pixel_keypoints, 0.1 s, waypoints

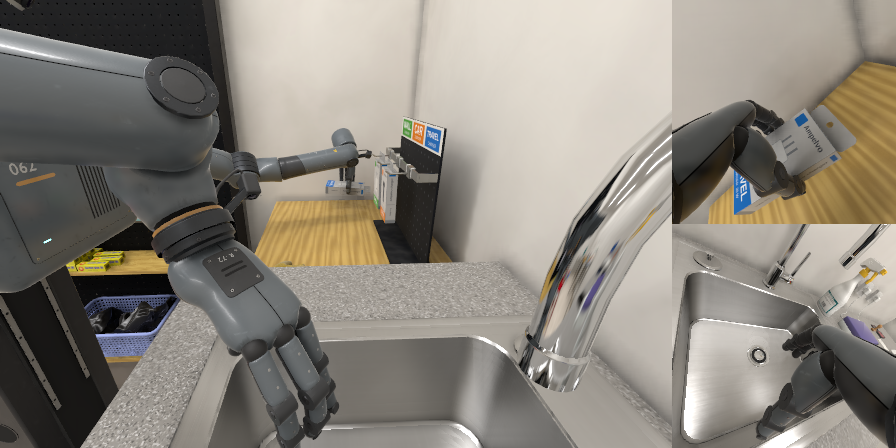R -60 144 290, 0 92 40, 79 24 -56, 96, tips 17 -13 122, 29 106 123, 6 107 125, -18 107 121. L 52 -149 1199, -1 90 43, -10 43 -90, 72, tips 17 -5 124, 28 -94 126, 6 -93 124, -17 -93 121. Base. Camera 440, 0 -92 -40

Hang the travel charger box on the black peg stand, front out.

R423560500 L512382471503432498508419481t501475498i500507501m500510499r500506500 B500500500
